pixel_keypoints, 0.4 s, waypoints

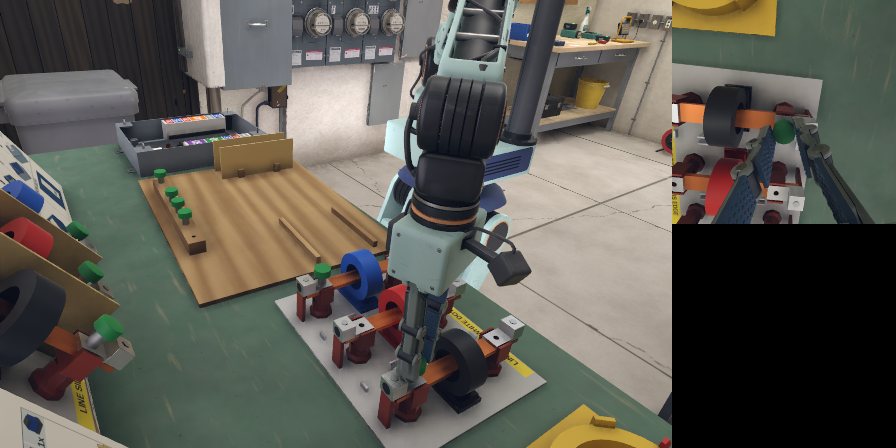R 95 151 535, -5 87 48, -60 36 -71, 25. Base. Camera 491, 5 -87 -48

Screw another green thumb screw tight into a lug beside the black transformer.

R595564500590670507568711492 B500500500
